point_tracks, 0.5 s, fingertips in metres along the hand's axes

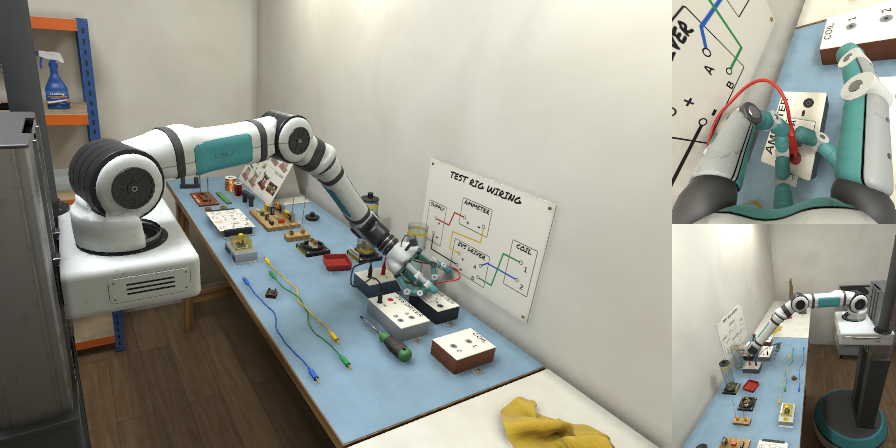R 262 166 1256, 72 66 -19, -56 72 41, 5, tips 0 -3 132, 89 -29 145, 14 15 130, -6 5 131, -89 -29 145. Base. Camera 665, 7 -93 -36
0: (399.2, 254.8, 1.279)
1: (435.8, 282.1, 1.251)
2: (429.9, 288.2, 1.261)
3 thumb: (0.000, -0.003, 0.132)
4 index: (0.089, -0.029, 0.145)
5 middle: (0.014, 0.015, 0.130)
6 ring: (-0.006, 0.005, 0.131)
7 little: (-0.089, -0.029, 0.145)
base: (0.000, 0.000, 0.000)

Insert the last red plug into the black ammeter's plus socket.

0: (401.4, 248.4, 1.273)
1: (432.6, 281.0, 1.262)
2: (426.4, 285.4, 1.269)
3 thumb: (0.000, 0.010, 0.119)
5 middle: (0.006, 0.009, 0.124)
6 ring: (0.003, -0.004, 0.122)
